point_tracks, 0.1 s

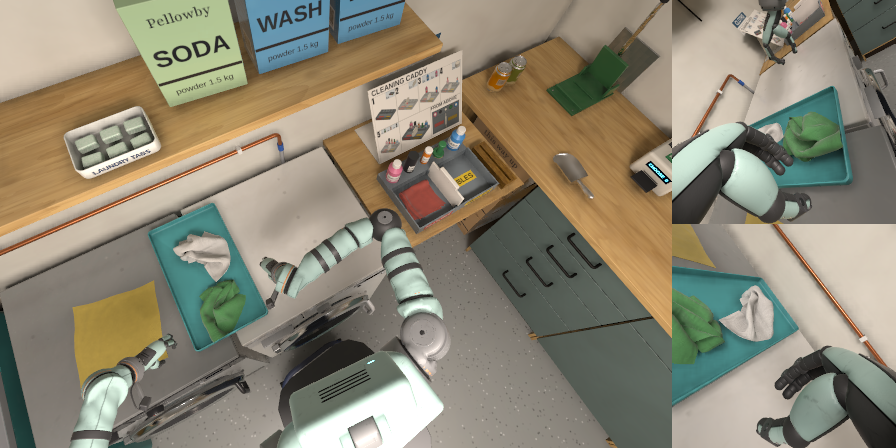R -196 153 1110, -4 39 92, -66 -70 26, 32, tips 13 17 104, 18 62 105, 4 62 105. L -459 353 982, -4 39 92, -41 84 -37, 32, tips 13 -17 105, 18 -62 105, 3 -62 105. Base. Camera 1234, 4 -39 -92
0: (266.1, 261.4, 0.999)
1: (276.5, 279.0, 1.103)
2: (266.0, 266.5, 1.117)
3: (0.013, 0.017, 0.104)
4: (0.018, 0.062, 0.105)
5: (0.004, 0.062, 0.105)
10: (146.8, 350.3, 0.872)
11: (160.4, 362.3, 0.973)
12: (171.5, 343.8, 0.992)
13: (0.013, -0.017, 0.105)
14: (0.018, -0.062, 0.105)
15: (0.003, -0.062, 0.105)
base: (0.000, 0.000, 0.000)

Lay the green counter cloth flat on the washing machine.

0: (255.0, 266.7, 0.998)
1: (266.1, 283.9, 1.101)
2: (255.9, 271.0, 1.115)
10: (146.8, 350.4, 0.872)
11: (160.4, 362.4, 0.973)
12: (171.6, 343.8, 0.992)
13: (0.013, -0.018, 0.105)
